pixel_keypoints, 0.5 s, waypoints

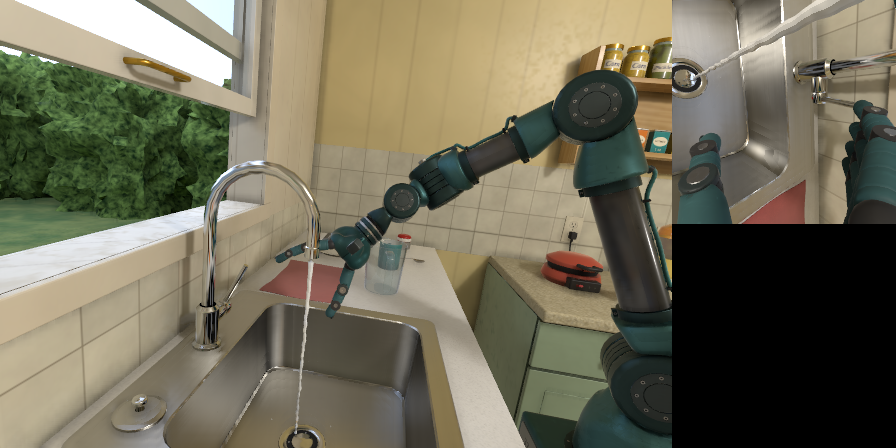R -55 119 712, -76 65 -2, -65 -76 0, 126, tips 0 -76 145, 35 74 147, 12 74 147, -12 74 147, -35 74 147. Camera 557, 10 -97 -20

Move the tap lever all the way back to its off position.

R486546557468634580423572501i500500500m500500500r500500500l500500500
